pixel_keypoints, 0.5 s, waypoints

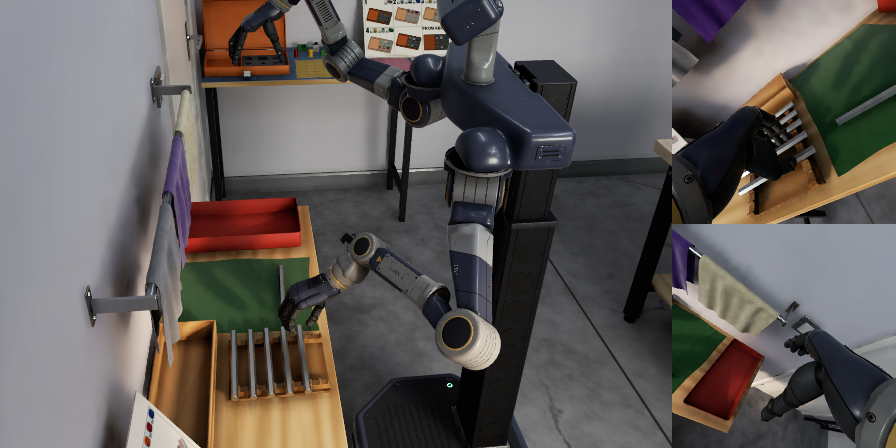R -193 -412 1678, -1 84 54, -99 5 -11, 96, tips 15 -12 123, 21 106 124, 4 106 125, -13 107 122, -28 104 102. L -79 213 1488, -19 84 51, 97 9 21, 26, tips 15 -26 124, 21 -68 125, 4 -67 125, -13 -68 121, -27 -70 109. Base. Camera 1057, 1 -84 -54

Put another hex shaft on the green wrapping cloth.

R420179500445251500399253500 L478611471478676473456675472t500500500i500500500m500500500r500500500l500500500 B500500500
